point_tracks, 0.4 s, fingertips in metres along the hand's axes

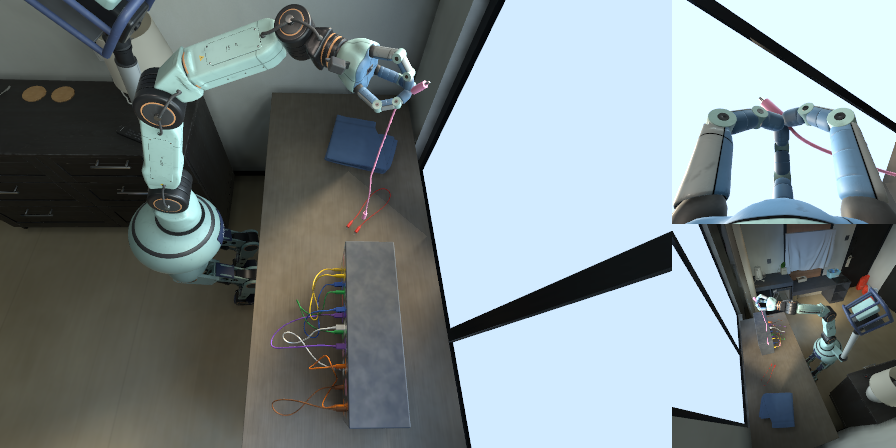R 135 -234 580, 83 53 -19, -7 44 89, 1, tips 0 -8 130, 9 2 134, -8 2 134. Base. Camera 1208, 5 -45 -89
0: (354.3, 62.3, 0.603)
1: (412.6, 86.6, 0.570)
2: (409.3, 96.1, 0.589)
3 thumb: (0.000, -0.008, 0.130)
4 index: (0.009, 0.002, 0.134)
5 middle: (-0.008, 0.002, 0.134)
base: (0.000, 0.000, 0.000)

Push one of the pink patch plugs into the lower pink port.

0: (374.1, 106.0, 0.580)
1: (437.5, 127.1, 0.532)
2: (434.8, 136.2, 0.549)
3 thumb: (0.000, -0.004, 0.127)
4 index: (-0.007, -0.004, 0.122)
5 middle: (0.007, -0.004, 0.122)
